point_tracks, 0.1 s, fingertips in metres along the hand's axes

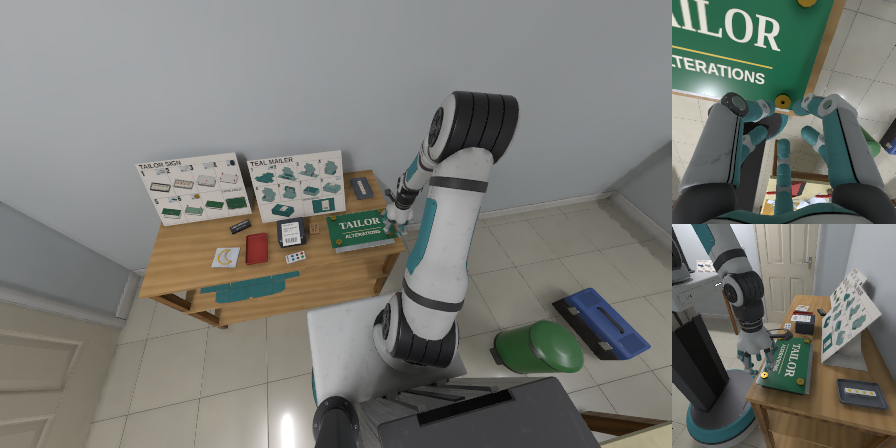R 246 12 951, 0 57 82, 85 43 -30, 46, tips 0 -31 147, 29 -9 146, 18 25 146, -18 25 146, -29 -9 146. Base. Head -11 55. Camera 1713, 0 -57 -82
0: (399.7, 208.2, 0.852)
1: (385.9, 222.6, 0.960)
2: (400.3, 229.2, 0.941)
3 thumb: (0.000, -0.031, 0.147)
4 index: (0.029, -0.009, 0.146)
5 middle: (0.018, 0.025, 0.146)
6 ring: (-0.018, 0.025, 0.146)
7 little: (-0.029, -0.009, 0.146)
base: (0.000, 0.000, 0.000)
head: (-0.200, 0.964)

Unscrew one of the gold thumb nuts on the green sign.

0: (398.2, 209.7, 0.864)
1: (386.7, 221.7, 0.979)
2: (397.0, 232.3, 0.947)
4 index: (0.030, -0.010, 0.146)
6 ring: (-0.019, 0.025, 0.146)
7 little: (-0.030, -0.009, 0.146)
